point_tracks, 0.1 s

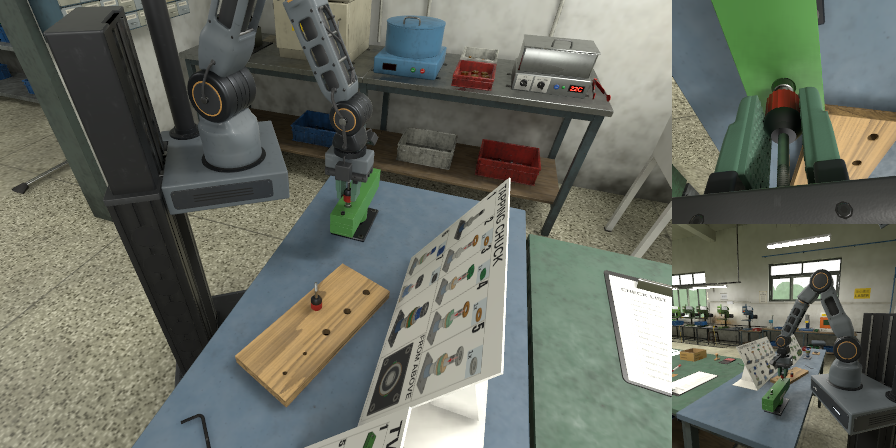R 29 -74 886, -1 78 63, 94 23 -27, 22. Base. Camera 645, 1 -78 -63
0: (349.2, 143.5, 0.811)
1: (338.9, 189.0, 0.892)
2: (356.1, 192.7, 0.881)
base: (0.000, 0.000, 0.000)

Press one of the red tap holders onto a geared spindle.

0: (349.5, 146.1, 0.815)
1: (343.5, 192.1, 0.893)
2: (352.0, 194.0, 0.887)
